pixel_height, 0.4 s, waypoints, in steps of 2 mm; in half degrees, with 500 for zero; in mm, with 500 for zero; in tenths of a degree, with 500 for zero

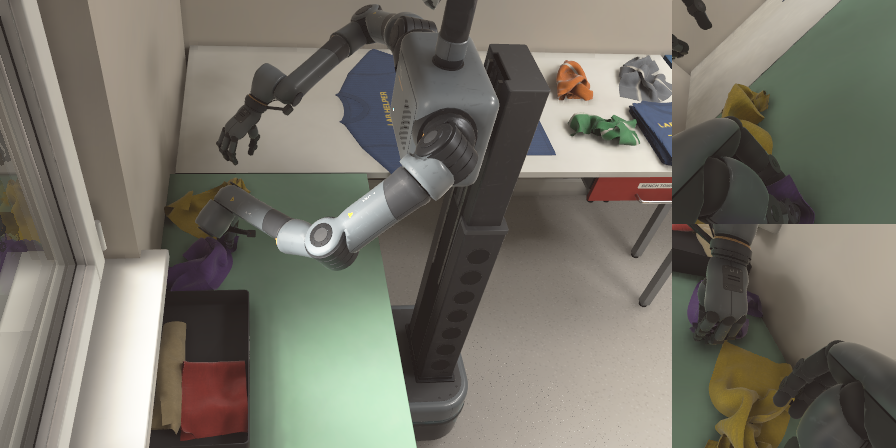R -166 1198 1409, 0 100 -1, -76 -1 -65, 40, tips 17 18 123, 26 75 125, 6 75 125, -15 75 121. L -180 1331 1203, 0 100 1, -4 1 -100, 0, tips 16 -40 123, 24 -49 125, 6 -50 124, -13 -48 121. Base. Camera 2133, 6 72 70, 100 -8 0

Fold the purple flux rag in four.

R241154467500500500499t500499500i500500500m500501500r500500500 L230235413500498500500t505471485i498519491m500508495r500500500 B500500500
